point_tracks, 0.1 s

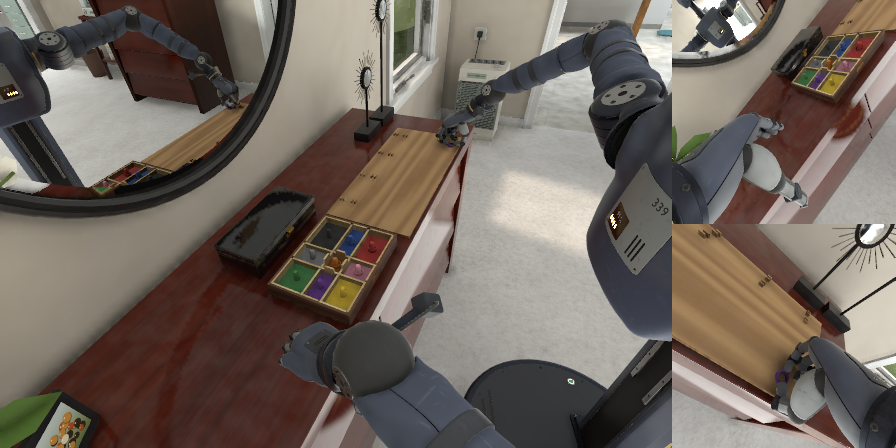R 399 -272 1297, 9 75 65, -88 -25 41, 9, tips 18 30 106, 18 63 108, 7 44 68, -10 40 60, -21 39 55. L -5 217 533, 8 76 65, 64 46 -62, 96, tips 15 12 123, 21 -106 124, 4 -106 125, -13 -107 122, -28 -104 102. Base. Camera 1461, -9 -75 -65
0: (453.8, 111.9, 1.219)
1: (454.1, 145.4, 1.291)
2: (445.8, 144.0, 1.303)
3: (0.018, 0.030, 0.106)
4: (0.018, 0.063, 0.108)
5: (0.007, 0.044, 0.068)
6: (-0.010, 0.040, 0.060)
7: (-0.021, 0.039, 0.055)
10: (322.2, 326.3, 0.455)
11: (358.8, 405.7, 0.497)
12: (307.1, 347.8, 0.569)
13: (0.015, 0.012, 0.123)
14: (0.021, -0.106, 0.124)
15: (0.004, -0.106, 0.125)
16: (-0.013, -0.107, 0.122)
17: (-0.028, -0.104, 0.102)
base: (0.000, 0.000, 0.000)

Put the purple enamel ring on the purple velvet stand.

0: (453.9, 110.4, 1.215)
1: (452.8, 143.8, 1.289)
2: (447.0, 142.8, 1.297)
3: (0.018, 0.032, 0.105)
4: (0.018, 0.059, 0.106)
5: (0.007, 0.044, 0.065)
6: (-0.010, 0.041, 0.058)
7: (-0.021, 0.040, 0.053)
10: (322.1, 326.2, 0.455)
11: (358.7, 405.6, 0.497)
12: (307.0, 347.7, 0.569)
